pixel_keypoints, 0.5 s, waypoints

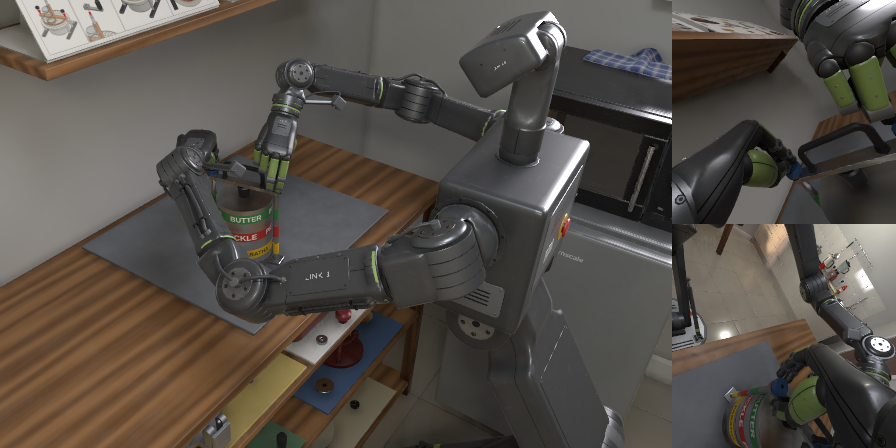R -125 -90 1403, -23 79 56, -10 56 -82, 31, tips 15 24 124, 24 70 125, 6 70 125, -10 41 63, -22 40 57. L -269 -128 1432, -2 35 94, -5 94 -35, 0, tips 15 -47 122, 25 -50 126, 6 -51 126, -10 -41 62, -21 -40 56. Base. Camera 933, 5 -83 -56

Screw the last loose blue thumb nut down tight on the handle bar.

R449357506437429495443442504t501508500i500495500m500496500r500499503l501499503 L365373502374419502375406502t500499500i498505498m500506498r500500499l500500499 B500500500
